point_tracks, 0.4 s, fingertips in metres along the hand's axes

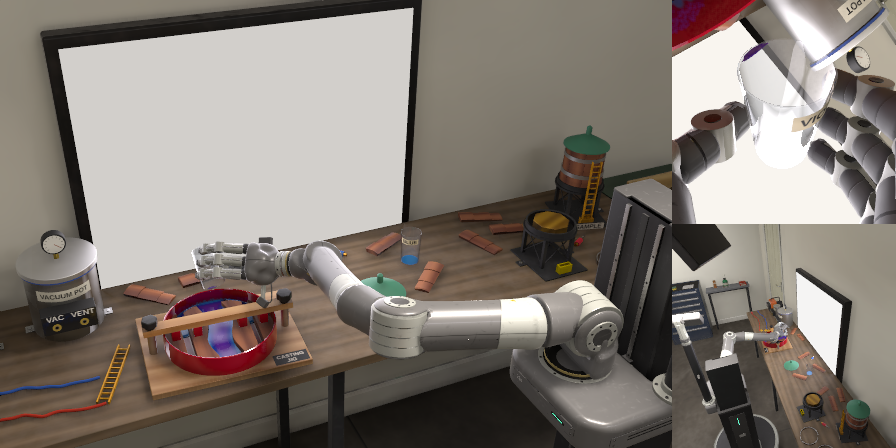R -298 100 1904, -95 4 31, -31 -24 -92, 49, tips 0 -37 176, 30 35 178, 0 35 178, -30 31 178. Base. Camera 1226, 1 -86 -51
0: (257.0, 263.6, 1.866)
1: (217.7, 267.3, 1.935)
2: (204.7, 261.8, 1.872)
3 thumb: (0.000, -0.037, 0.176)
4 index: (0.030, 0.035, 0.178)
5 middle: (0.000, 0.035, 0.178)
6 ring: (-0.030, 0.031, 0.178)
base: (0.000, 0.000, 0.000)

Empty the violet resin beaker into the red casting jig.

0: (257.1, 263.4, 1.867)
1: (216.6, 266.7, 1.930)
2: (206.3, 261.8, 1.881)
3 thumb: (0.000, -0.027, 0.174)
4 index: (0.030, 0.030, 0.178)
5 middle: (0.000, 0.029, 0.177)
6 ring: (-0.030, 0.029, 0.177)
